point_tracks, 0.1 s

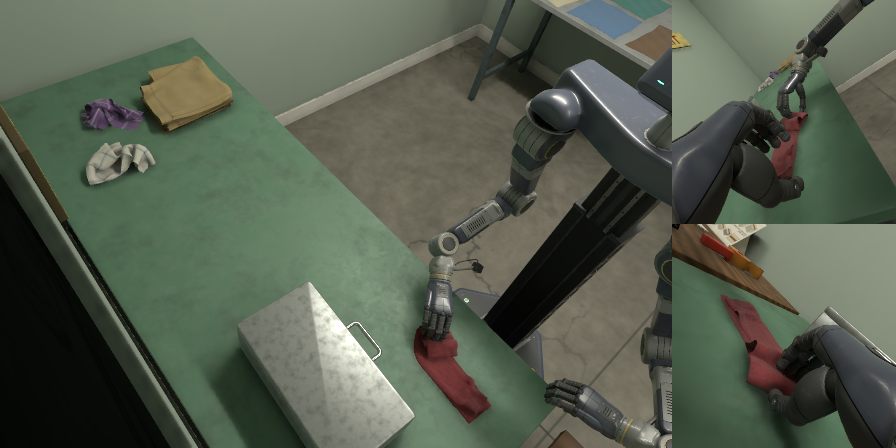R 279 295 1332, -14 90 40, -5 40 -91, 26, tips 16 30 122, 21 70 125, 4 73 125, -12 71 122, -28 73 109. L 535 415 1152, -42 23 88, 58 81 7, 45, tips 15 -17 124, 21 -77 125, 4 -77 125, -13 -77 121, -28 -79 109. Base. Camera 2041, 10 -59 -80
0: (446.9, 293.3, 1.283)
1: (435.5, 325.2, 1.353)
2: (437.8, 335.3, 1.311)
3: (0.016, 0.030, 0.122)
4: (0.021, 0.070, 0.125)
5: (0.004, 0.073, 0.125)
6: (-0.012, 0.071, 0.122)
7: (-0.028, 0.073, 0.109)
10: (606.1, 402.5, 1.047)
11: (567.7, 408.5, 1.154)
12: (552.6, 386.8, 1.150)
13: (0.015, -0.017, 0.124)
14: (0.021, -0.077, 0.125)
15: (0.004, -0.077, 0.125)
16: (-0.013, -0.077, 0.121)
17: (-0.028, -0.079, 0.109)
base: (0.000, 0.000, 0.000)

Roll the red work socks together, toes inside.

0: (446.9, 294.0, 1.283)
1: (435.8, 327.0, 1.348)
2: (437.6, 334.8, 1.315)
3: (0.016, 0.036, 0.121)
4: (0.021, 0.065, 0.124)
5: (0.004, 0.069, 0.124)
6: (-0.012, 0.068, 0.122)
7: (-0.028, 0.069, 0.109)
10: (606.3, 402.4, 1.047)
11: (567.8, 408.3, 1.154)
12: (552.7, 386.7, 1.150)
13: (0.015, -0.016, 0.124)
17: (-0.028, -0.080, 0.109)
